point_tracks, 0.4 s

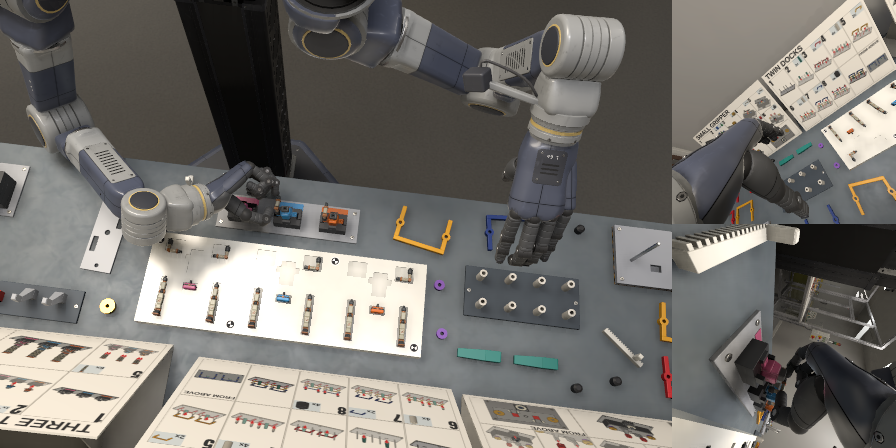R -100 -37 1035, 85 35 39, 20 -90 38, 12, tips 17 28 107, 18 65 108, 6 45 63, -11 42 56, -22 42 51. L 227 -12 786, -3 35 94, 12 -93 35, 96, tips 15 12 123, 21 -106 124, 4 -106 125, -13 -107 122, -28 -104 102. Base. Camera 1006, 2 -35 -93
0: (213.8, 175.8, 0.988)
1: (275.4, 210.2, 1.029)
2: (279.7, 194.0, 1.041)
3: (0.017, 0.028, 0.107)
4: (0.018, 0.065, 0.108)
5: (0.006, 0.045, 0.063)
6: (-0.011, 0.042, 0.056)
7: (-0.022, 0.042, 0.051)
10: (537.1, 175.4, 0.674)
11: (506.9, 174.9, 0.807)
12: (504.9, 255.3, 0.766)
13: (0.015, 0.012, 0.123)
14: (0.021, -0.106, 0.124)
15: (0.004, -0.106, 0.125)
16: (-0.013, -0.107, 0.122)
17: (-0.028, -0.104, 0.102)
base: (0.000, 0.000, 0.000)

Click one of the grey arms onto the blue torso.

0: (214.3, 176.3, 0.989)
1: (275.3, 212.6, 1.029)
2: (280.6, 192.6, 1.044)
3: (0.017, 0.024, 0.107)
4: (0.017, 0.070, 0.108)
5: (0.006, 0.044, 0.065)
6: (-0.011, 0.042, 0.057)
7: (-0.022, 0.041, 0.053)
10: (537.0, 175.5, 0.674)
11: (506.8, 175.0, 0.807)
12: (504.9, 255.4, 0.766)
